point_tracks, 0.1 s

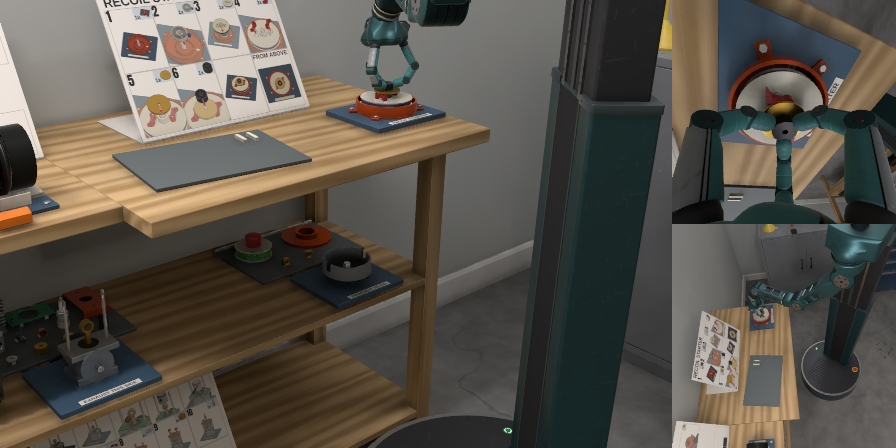R 109 -291 1918, 6 96 26, 47 20 -86, 22, tips 0 -20 136, 17 10 136, -17 10 136. Base. Camera 555, 2 -92 -40
0: (383.1, 30.6, 1.887)
1: (380.8, 86.9, 1.937)
2: (391.0, 88.3, 1.900)
3: (0.000, -0.020, 0.136)
4: (0.017, 0.010, 0.136)
5: (-0.017, 0.010, 0.136)
base: (0.000, 0.000, 0.000)

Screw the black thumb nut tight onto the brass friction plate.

0: (381.6, 30.4, 1.886)
1: (379.8, 86.8, 1.935)
2: (392.3, 87.6, 1.902)
3: (0.000, -0.021, 0.136)
4: (0.018, 0.010, 0.136)
5: (-0.017, 0.010, 0.137)
